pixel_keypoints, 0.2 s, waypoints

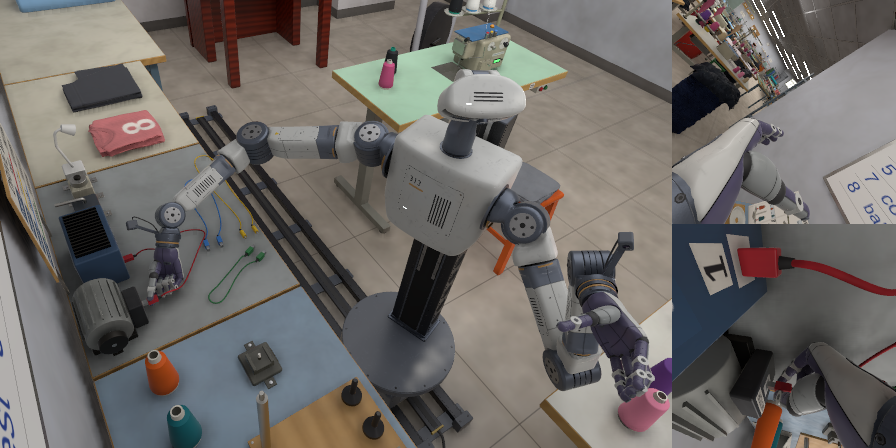R -475 192 1176, -6 76 -65, -3 65 76, 1, tips 13 36 125, 16 59 126, 7 45 63, -10 43 56, -22 41 51. L 390 193 676, -77 30 -57, -61 -60 52, 96, tips 15 12 123, 21 -106 124, 4 -106 125, -13 -107 122, -28 -104 102. Base. Camera 1851, 8 -70 -71

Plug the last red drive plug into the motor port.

R327554495312609498313612493t503513496i502487496m500500500r500500500l500500500 L793642500 B500500500
